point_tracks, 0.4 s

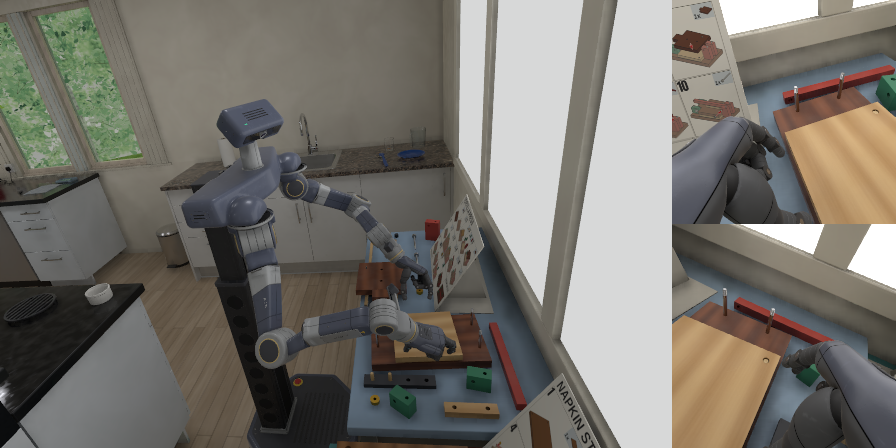R 253 342 1034, 13 68 72, 99 -7 -12, 96, tips 15 -11 123, 23 103 125, 6 104 126, -10 40 66, -22 39 59. L 269 239 1245, 5 100 -4, -99 6 12, 43, tips 15 -7 125, 15 -87 125, 6 -43 74, -10 -40 66, -22 -39 59. Base. Camera 887, -13 -89 -43
0: (428.8, 326.2, 0.947)
1: (405.4, 347.9, 1.041)
2: (448.3, 346.6, 1.027)
3: (0.015, -0.011, 0.123)
4: (0.023, 0.103, 0.125)
5: (0.006, 0.104, 0.126)
6: (-0.010, 0.040, 0.066)
7: (-0.022, 0.039, 0.059)
10: (414.0, 258.7, 1.250)
11: (406.5, 295.2, 1.249)
12: (425.9, 294.5, 1.242)
13: (0.015, -0.007, 0.125)
14: (0.015, -0.087, 0.125)
15: (0.006, -0.043, 0.074)
16: (-0.010, -0.040, 0.066)
17: (-0.022, -0.039, 0.059)
base: (0.000, 0.000, 0.000)

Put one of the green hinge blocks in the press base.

0: (432.7, 326.2, 0.946)
1: (411.4, 348.5, 1.037)
2: (450.3, 347.9, 1.023)
3: (0.015, -0.003, 0.124)
4: (0.024, 0.093, 0.125)
5: (0.006, 0.094, 0.125)
6: (-0.010, 0.040, 0.067)
7: (-0.021, 0.039, 0.059)
10: (413.1, 256.2, 1.256)
11: (405.4, 292.4, 1.257)
12: (424.7, 291.9, 1.250)
13: (0.016, -0.007, 0.125)
17: (-0.021, -0.039, 0.059)
